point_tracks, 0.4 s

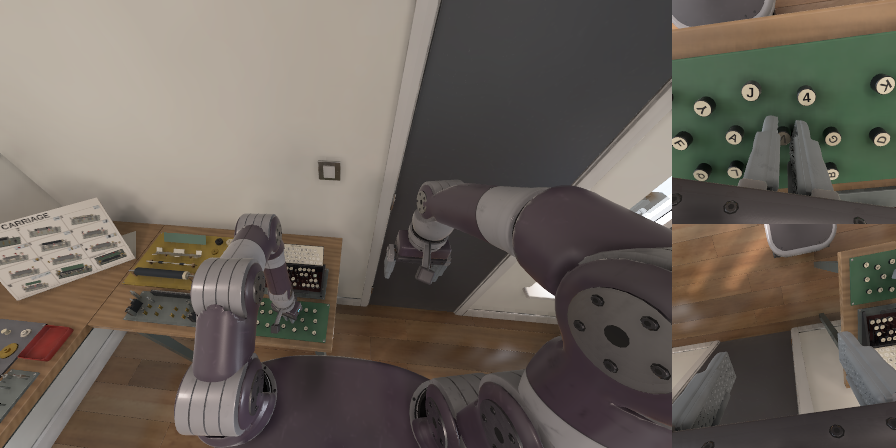R 172 112 551, 0 67 74, -100 -7 6, 94. L -172 355 902, 0 67 74, -92 -29 26, 14. Base. Camera 926, 0 -67 -74
0: (423.5, 239.2, 0.462)
1: (434.4, 273.3, 0.548)
2: (384.5, 269.5, 0.554)
10: (284.7, 303.1, 0.813)
11: (285.8, 314.7, 0.906)
12: (293.5, 318.2, 0.897)
base: (0.000, 0.000, 0.000)

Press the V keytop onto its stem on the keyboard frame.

0: (423.5, 239.1, 0.462)
1: (434.3, 273.3, 0.548)
2: (384.5, 269.5, 0.555)
10: (284.4, 302.3, 0.809)
11: (286.0, 314.4, 0.902)
12: (292.9, 317.4, 0.894)
